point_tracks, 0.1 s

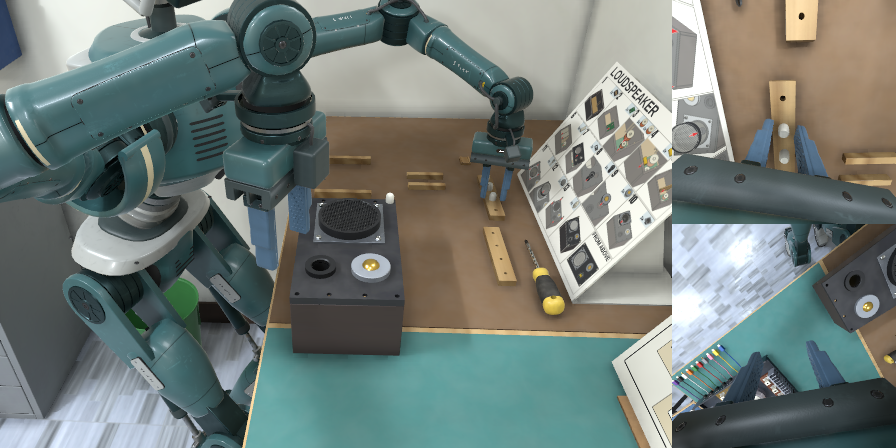R -53 14 589, 0 82 58, 42 -52 74, 56. L 323 -65 1191, 0 82 57, -96 -17 24, 28. Base. Camera 656, 0 -82 -57
0: (276.2, 129.3, 0.520)
1: (263.5, 258.3, 0.561)
2: (300.5, 217.5, 0.617)
10: (502.3, 138.4, 1.123)
11: (480.7, 189.6, 1.197)
12: (504.8, 193.2, 1.186)
base: (0.000, 0.000, 0.000)

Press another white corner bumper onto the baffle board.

10: (502.4, 138.3, 1.124)
11: (487.3, 190.5, 1.195)
12: (498.2, 192.1, 1.190)
